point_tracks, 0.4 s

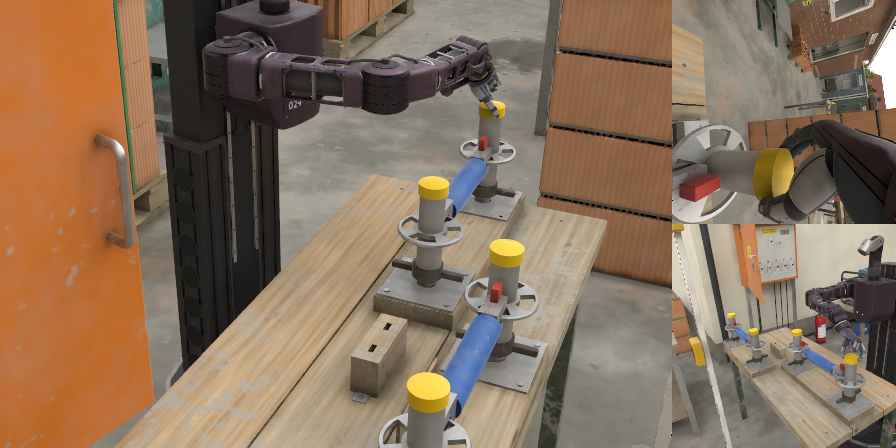R 336 -253 2043, 52 72 46, -10 -49 87, 50, tips 12 9 104, 20 71 105, 5 71 105, -9 36 47, -19 35 42. Base. Camera 1744, 1 -88 -48
0: (464.8, 62.2, 1.988)
1: (494.3, 112.4, 2.013)
2: (486.4, 100.2, 2.073)
3: (0.012, 0.009, 0.104)
4: (0.020, 0.071, 0.105)
5: (0.005, 0.071, 0.105)
6: (-0.009, 0.036, 0.047)
7: (-0.019, 0.035, 0.042)
base: (0.000, 0.000, 0.000)

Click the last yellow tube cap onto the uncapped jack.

0: (464.2, 66.9, 1.992)
1: (492.8, 115.6, 2.024)
2: (486.7, 105.9, 2.072)
3: (0.014, 0.024, 0.102)
4: (0.020, 0.061, 0.104)
5: (0.005, 0.065, 0.104)
7: (-0.018, 0.035, 0.042)
